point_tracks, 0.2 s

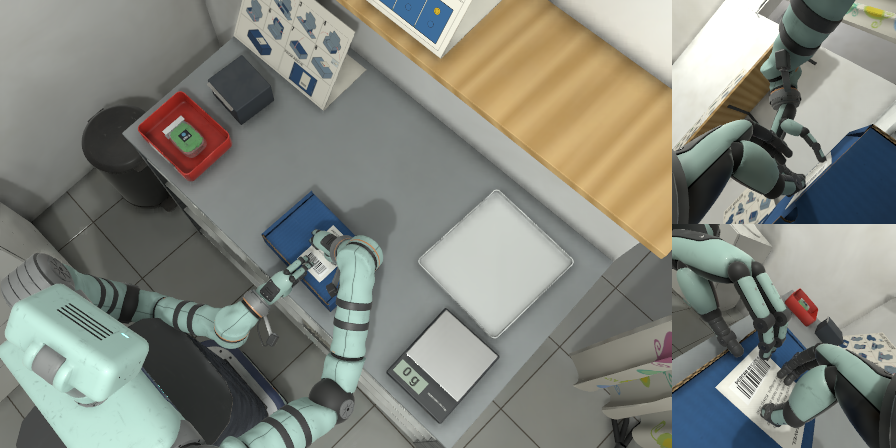R -23 65 1487, 3 32 95, -68 -69 25, 36, tips 13 15 104, 17 63 105, 3 63 105. L -67 99 1459, 63 -39 67, -36 61 70, 26, tips 13 -20 105, 17 -58 105, 4 -58 105. Base. Camera 1511, -3 -32 -95
0: (322.2, 235.9, 1.373)
1: (333.3, 260.6, 1.480)
2: (316.5, 243.1, 1.494)
3: (0.013, 0.015, 0.104)
4: (0.017, 0.063, 0.105)
5: (0.003, 0.063, 0.105)
10: (266.4, 293.4, 1.378)
11: (301.0, 273.8, 1.475)
12: (307.9, 262.1, 1.443)
13: (0.013, -0.020, 0.105)
14: (0.017, -0.058, 0.105)
15: (0.004, -0.058, 0.105)
base: (0.000, 0.000, 0.000)

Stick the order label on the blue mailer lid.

0: (322.2, 236.1, 1.375)
1: (333.5, 261.1, 1.482)
2: (316.5, 243.4, 1.496)
3: (0.013, 0.014, 0.105)
4: (0.018, 0.064, 0.105)
5: (0.003, 0.065, 0.107)
10: (266.4, 293.2, 1.378)
11: (301.0, 273.7, 1.474)
12: (307.9, 261.9, 1.442)
13: (0.013, -0.019, 0.105)
14: (0.017, -0.058, 0.106)
15: (0.004, -0.058, 0.106)
